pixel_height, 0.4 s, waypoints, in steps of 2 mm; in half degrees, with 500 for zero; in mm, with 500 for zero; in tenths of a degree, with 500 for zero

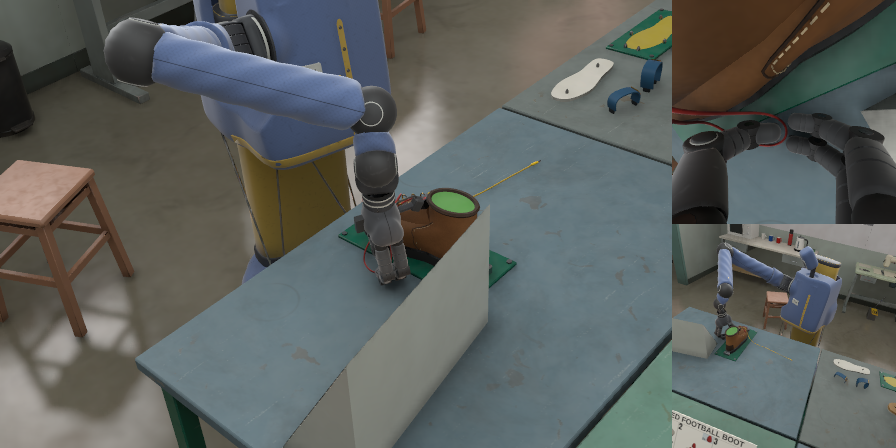R -2 1103 1344, 1 99 13, 29 12 -95, 6, tips 0 -15 158, 15 14 160, -15 14 160. Base. Camera 1911, -5 59 80, 100 9 0

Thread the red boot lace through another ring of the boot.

R385269401500500500499t500501500i500500500m500500500 B500500500
